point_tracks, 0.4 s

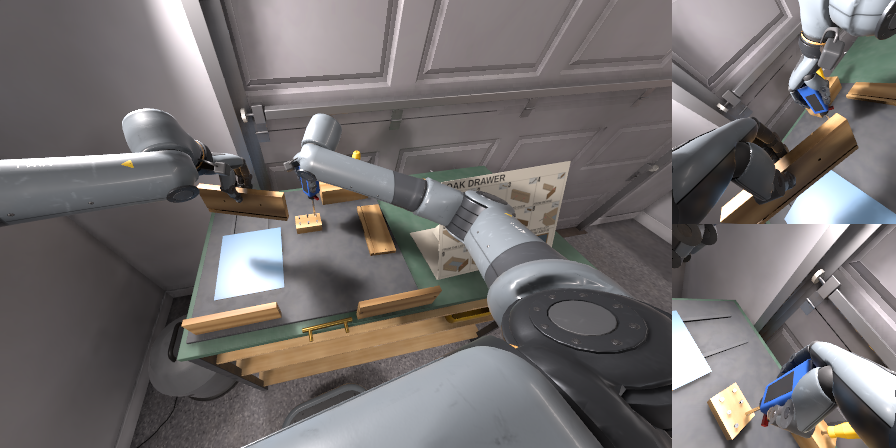R -84 -124 684, 7 63 77, -52 -64 57, 37, tips 17 21 123, 26 72 125, 6 76 125, -14 67 122. L -235 -74 554, 0 66 75, -20 74 -64, 11, tips 17 -34 123, 25 -62 124, 6 -62 124, -14 -61 121. Base. Camera 635, 0 -66 -75
0: (300.1, 147.3, 0.592)
1: (311.8, 187.5, 0.668)
2: (303.5, 177.6, 0.700)
3: (0.017, 0.021, 0.123)
4: (0.026, 0.072, 0.125)
5: (0.006, 0.076, 0.125)
6: (-0.014, 0.067, 0.122)
10: (221.6, 149.0, 0.464)
11: (236.9, 197.1, 0.544)
12: (242.9, 188.9, 0.564)
13: (0.017, -0.034, 0.123)
14: (0.025, -0.062, 0.124)
15: (0.006, -0.062, 0.124)
16: (-0.014, -0.061, 0.121)
base: (0.000, 0.000, 0.000)

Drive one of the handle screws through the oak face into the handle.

0: (298.4, 133.3, 0.559)
1: (309.7, 175.9, 0.640)
2: (303.3, 168.6, 0.663)
3: (0.023, 0.064, 0.105)
4: (0.023, 0.040, 0.112)
5: (0.006, 0.056, 0.118)
6: (-0.014, 0.068, 0.122)
10: (221.4, 148.6, 0.462)
11: (237.9, 195.4, 0.546)
12: (241.7, 190.1, 0.559)
13: (0.023, -0.075, 0.099)
14: (0.023, -0.034, 0.110)
15: (0.006, -0.047, 0.117)
16: (-0.014, -0.055, 0.119)
